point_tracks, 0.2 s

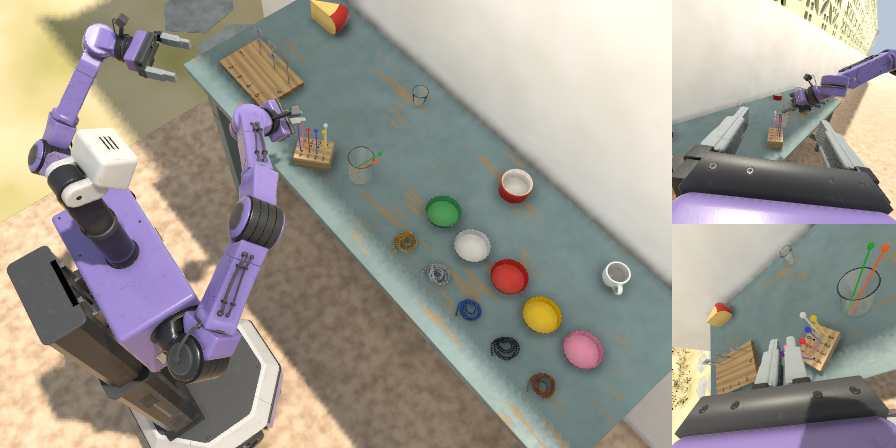R -101 -278 1604, 51 -21 84, 44 90 -3, 10. L -395 -410 1529, 97 23 -6, -24 89 -39, 94. Camera 1504, -1 -46 -89
0: (269.5, 120.4, 1.503)
1: (294.2, 112.0, 1.604)
2: (299.1, 122.2, 1.603)
10: (132.0, 48.8, 1.536)
11: (169.7, 77.4, 1.507)
12: (185.1, 41.7, 1.551)

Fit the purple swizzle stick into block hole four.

0: (270.5, 120.6, 1.511)
1: (295.9, 113.6, 1.612)
2: (299.2, 120.4, 1.611)
10: (132.0, 48.8, 1.535)
11: (169.7, 77.5, 1.506)
12: (185.1, 41.7, 1.550)
